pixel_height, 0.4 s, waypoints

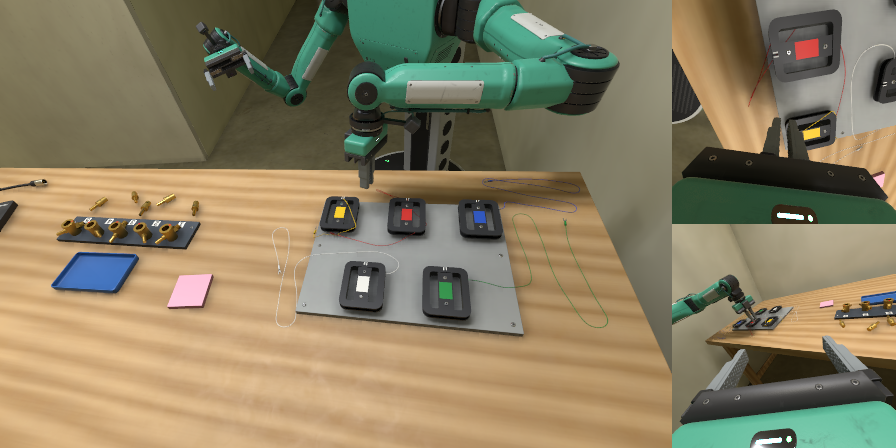R -362 401 981, 36 16 -92, -93 14 -34, 110. L 3 504 583, -7 99 -13, -48 -15 -86, 11. Camera 586, -10 74 67, 99 13 0

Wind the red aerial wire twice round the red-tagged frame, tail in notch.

R231077184500500500500 L370216079500465507500
